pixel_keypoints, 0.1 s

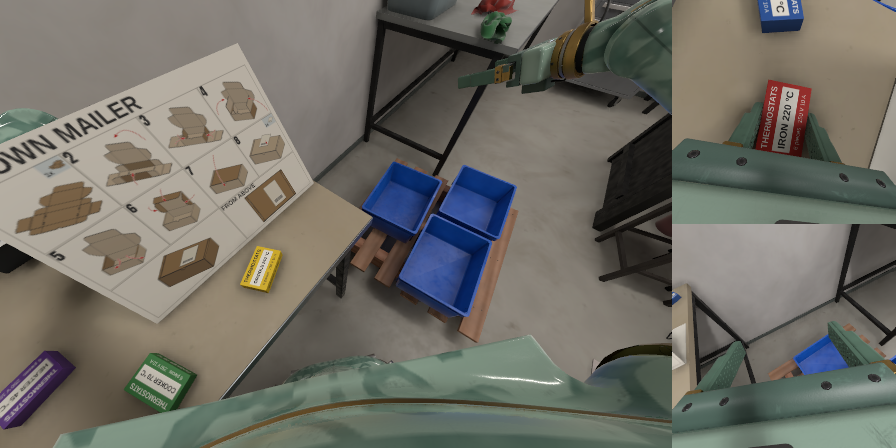R 301 -306 455, -47 -33 82, 83 -47 28, 106. L -443 -141 577, 25 3 97, 89 40 -24, 52. Base. Camera 1217, 0 -52 -85

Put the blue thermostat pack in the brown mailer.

R722249500 L268391489335421493318408490
